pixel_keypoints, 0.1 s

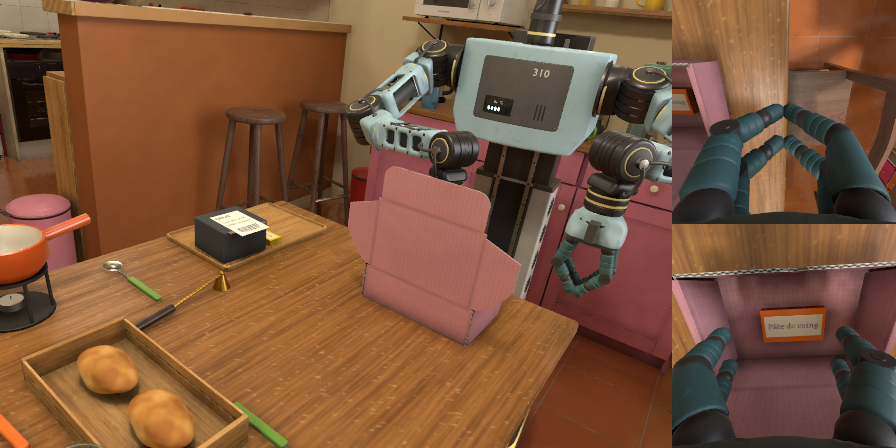R 188 69 952, -10 92 39, 75 32 -57, 101, tips 19 -59 132, 19 58 132, -19 59 132, -19 -59 132. L 405 100 810, -10 91 39, 78 32 -54, 0, tips 19 6 131, 19 -7 130, -19 -7 130, -19 6 130. Base. Camera 521, 10 -91 -39

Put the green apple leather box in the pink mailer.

R582436533551502541595538523t500498499i500503499m500502499r500498499 L760489500745591500733584500t500497499i500504499m500503499r500496499 B500500500
